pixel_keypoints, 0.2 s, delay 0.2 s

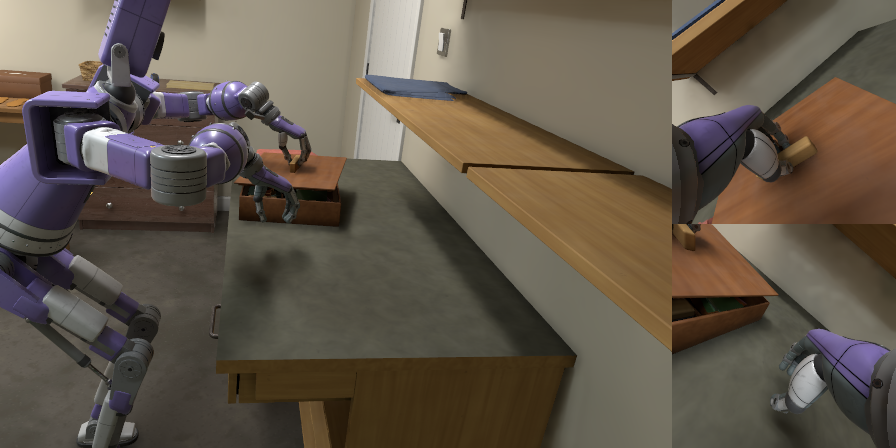R -151 -20 1332, -4 92 40, 95 -9 31, 39, tips 14 20 124, 21 74 125, 4 74 125, -13 75 122. L -122 -188 1624, 8 93 36, -99 4 11, 12, tips 12 -33 124, 23 -60 125, 3 -61 125, -13 -62 122. Base. Camera 585, 9 -92 -38

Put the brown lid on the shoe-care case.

R439418501426489500453486502t500500500m500500500r500500500 L455346500456406500463405501t507461480i498517493m501512494r500507498 B493500500
